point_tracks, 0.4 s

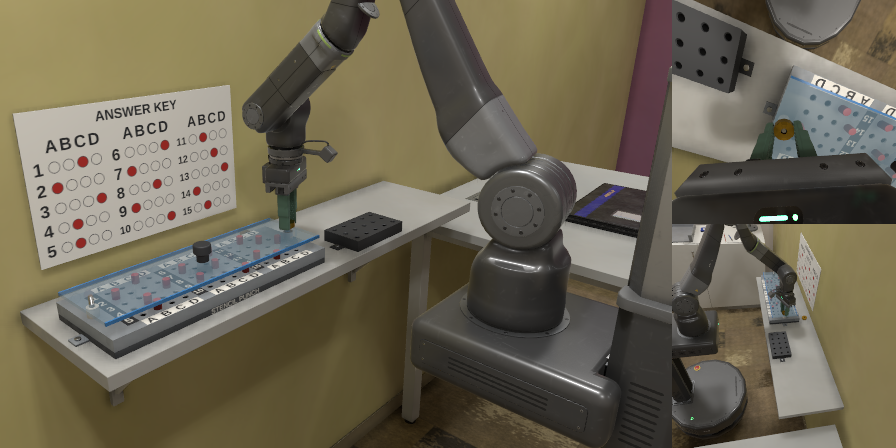R -96 -7 1203, -1 93 36, -26 34 -90, 27. Base. Camera 498, 1 -93 -36
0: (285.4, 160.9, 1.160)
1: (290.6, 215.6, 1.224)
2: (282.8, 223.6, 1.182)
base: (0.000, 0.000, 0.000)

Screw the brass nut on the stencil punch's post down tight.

0: (285.2, 160.6, 1.160)
1: (291.3, 214.5, 1.229)
2: (281.6, 224.4, 1.177)
